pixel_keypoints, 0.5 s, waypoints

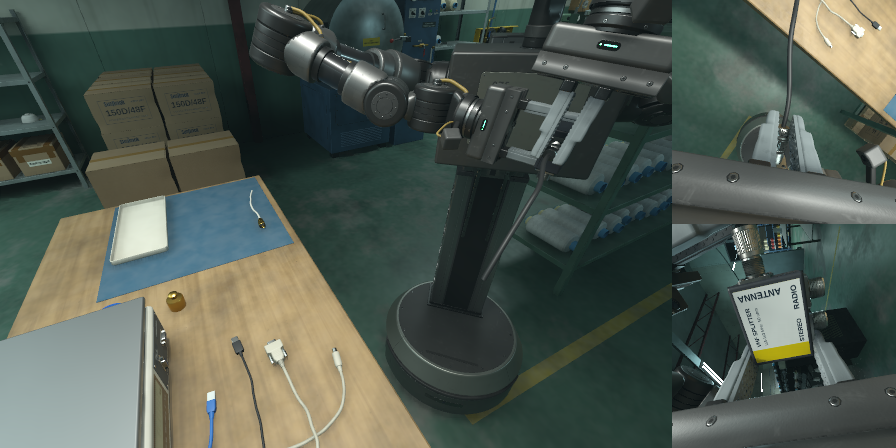R 326 -118 451, 76 41 -50, -10 83 54, 55. L 253 -86 370, -22 85 47, -74 -46 48, 13. Camera 513, -3 -82 -57

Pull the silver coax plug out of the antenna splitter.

R642344499736341507714407495 L777217473701388469720398485
